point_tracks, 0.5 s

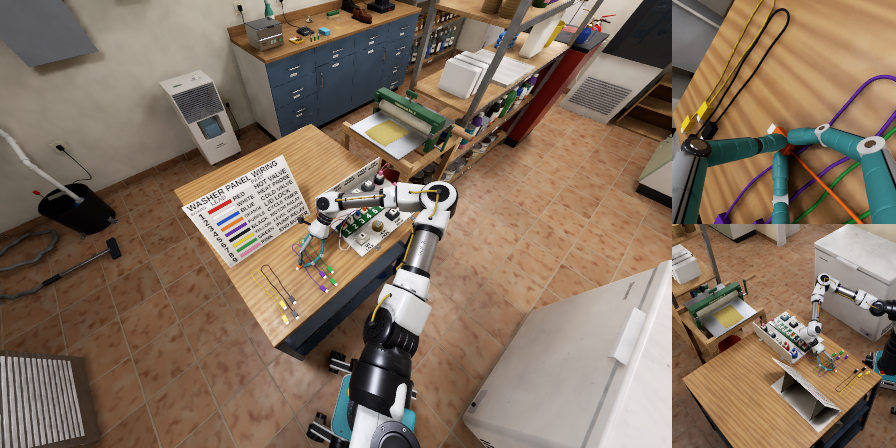R -142 163 957, -45 84 29, 45 -6 89, 7, tips 0 -4 198, 10 4 199, -14 4 199. Base. Head -71 56. Camera 900, 0 -56 -83
0: (313.1, 238.4, 0.923)
1: (298.8, 263.0, 0.945)
2: (302.7, 261.6, 0.969)
3: (0.000, -0.004, 0.198)
4: (0.010, 0.004, 0.199)
5: (-0.014, 0.004, 0.199)
base: (0.000, 0.000, 0.000)
head: (-1.246, 0.975)

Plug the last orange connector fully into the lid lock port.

0: (316.2, 225.6, 0.871)
1: (302.0, 252.2, 0.896)
2: (304.4, 250.2, 0.919)
3: (0.000, 0.009, 0.193)
4: (-0.009, -0.006, 0.191)
5: (0.006, -0.003, 0.192)
